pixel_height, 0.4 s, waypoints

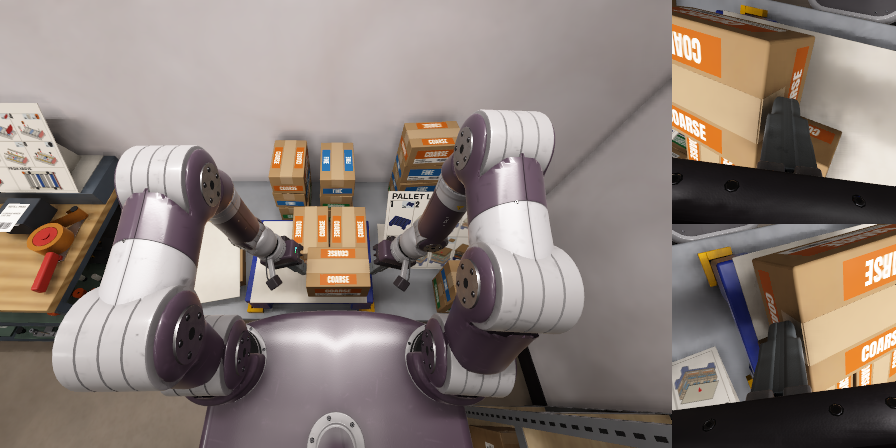R 102 707 295, -45 89 2, -89 -45 0, 0. L -91 707 294, 45 89 0, -89 45 1, 0. Base. Head 0 58. Camera 943, 0 85 53, 100 0 0

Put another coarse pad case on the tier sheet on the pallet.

R368274186500500503500 L305275186500500498500 B500500500 E499500
